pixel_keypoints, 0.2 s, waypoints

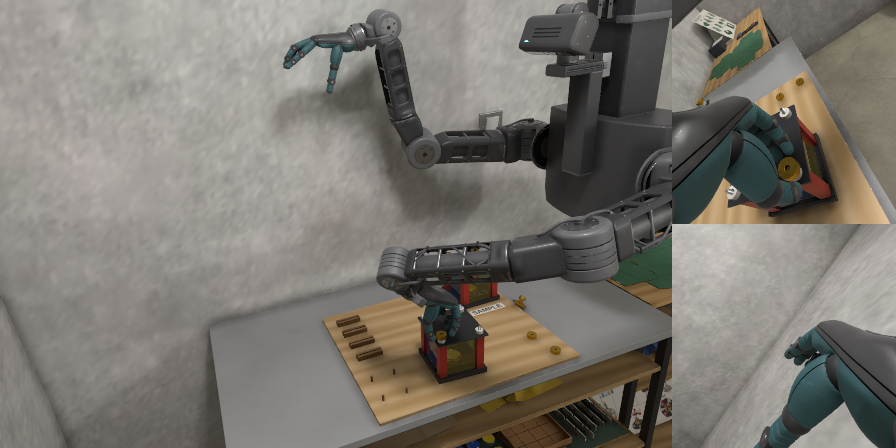R -64 -359 1156, -49 84 22, -84 -39 -38, 96, tips 15 -12 123, 21 106 124, 4 106 125, -13 107 122. L 243 251 1096, 9 91 39, -90 25 -37, 32, tips 15 -23 124, 24 -70 125, 6 -70 125, -10 -41 66. Base. Camera 830, -10 -91 -39

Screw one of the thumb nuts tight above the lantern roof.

L603594499592667498613655500t500501500i500500500m500500500r500500500 B500500500
